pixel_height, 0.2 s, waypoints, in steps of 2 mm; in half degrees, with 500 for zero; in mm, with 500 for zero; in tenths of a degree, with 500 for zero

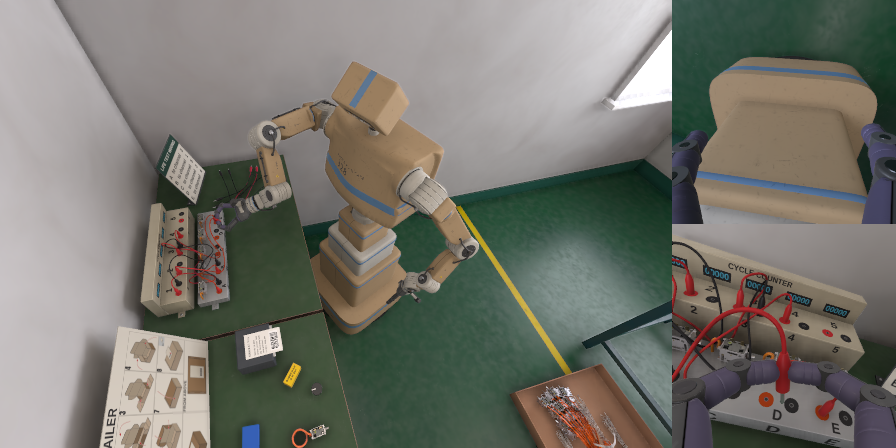R -442 954 732, -91 33 -25, -33 -23 91, 4, tips 0 -11 129, 0 10 130. L 336 1389 651, -4 96 26, -73 15 -66, 126, tips 0 75 146, 0 -74 147. Base. Camera 1890, 2 80 61, 100 -2 0

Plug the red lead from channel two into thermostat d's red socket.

R210221467485503511496t500514491i500478486 L398291251500500500500 B500500500
